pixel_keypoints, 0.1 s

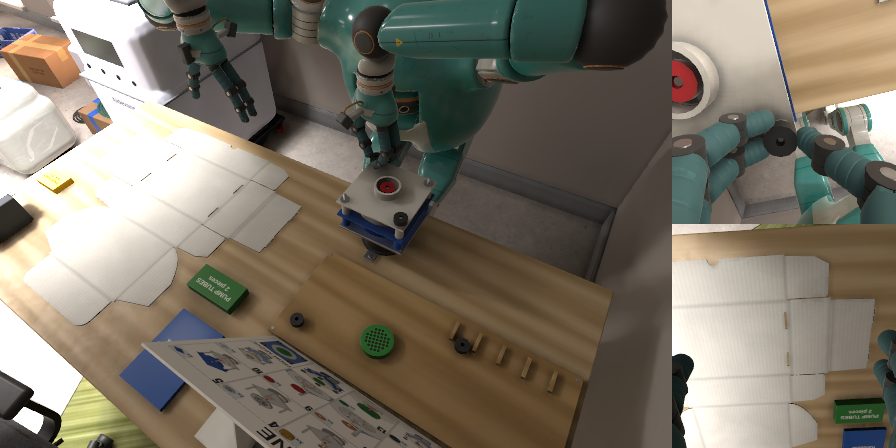R -232 -245 812, 7 64 76, 83 39 -40, 126, tips 0 -75 146, 12 74 147, -12 74 147. L 74 -133 779, 7 64 76, -63 -57 53, 16, tips 0 17 145, 12 -15 147, -12 -17 147. Base. Camera 1406, -7 -64 -77

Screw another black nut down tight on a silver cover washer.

L538314501536390497540400505t500481491i500516493m500518493
